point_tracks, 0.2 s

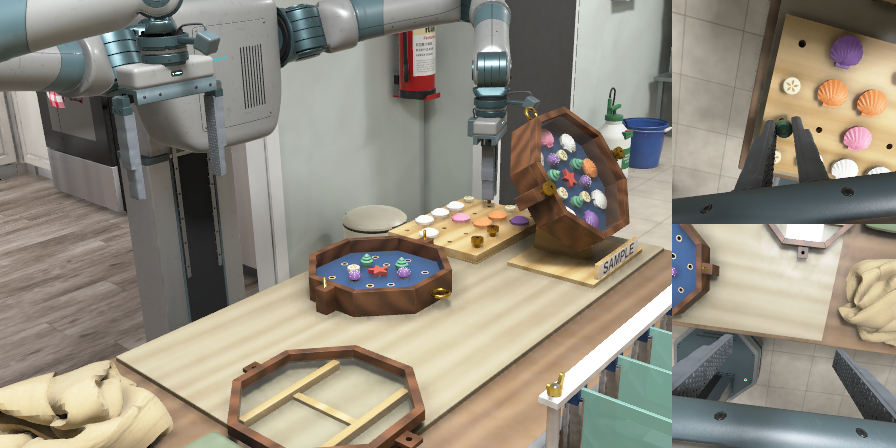R -224 -65 1085, 5 94 34, -69 28 -66, 128. L 327 -68 1615, 5 94 34, -36 34 -87, 21. Base. Camera 566, -5 -94 -34
0: (168.5, 93.8, 1.044)
1: (219.7, 165.6, 1.134)
2: (133.6, 190.1, 1.036)
10: (489.3, 135.8, 1.574)
11: (486.4, 193.8, 1.597)
12: (490.0, 188.0, 1.633)
base: (0.000, 0.000, 0.000)

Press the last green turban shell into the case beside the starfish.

0: (168.0, 93.9, 1.044)
1: (219.4, 165.6, 1.135)
2: (133.3, 190.2, 1.036)
10: (482.3, 120.5, 1.534)
11: (479.9, 179.5, 1.562)
12: (482.8, 175.3, 1.589)
